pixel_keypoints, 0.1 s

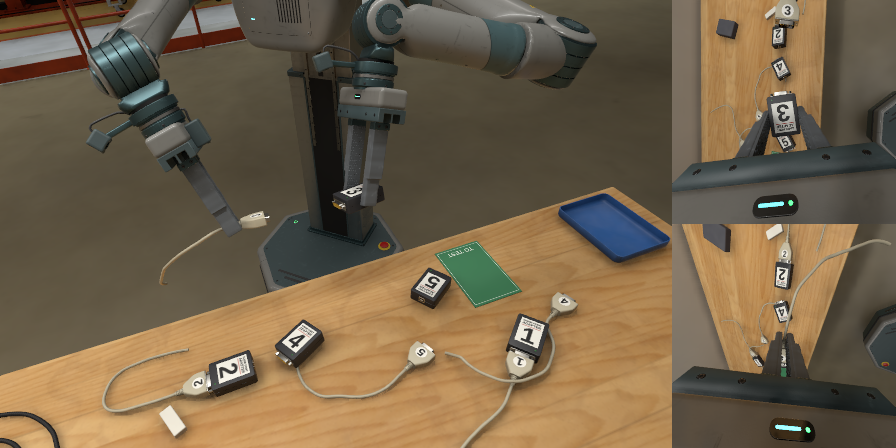R -161 2 660, 47 82 34, -23 -26 94, 8. L 39 -48 702, -10 96 26, -44 -28 85, 49. Camera 645, -7 -75 -65

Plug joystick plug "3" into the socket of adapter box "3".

R354398502399502508399497497 L502351486487458480496470485
